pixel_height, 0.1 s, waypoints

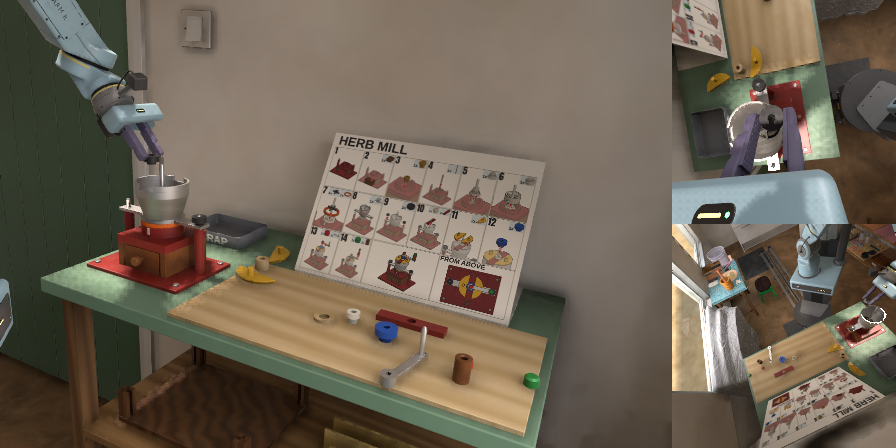R -323 194 946, 58 76 -29, -44 0 -90, 27. Base. Camera 429, 2 30 95, 100 -7 0

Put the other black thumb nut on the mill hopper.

R122152227500501500473 B500500500
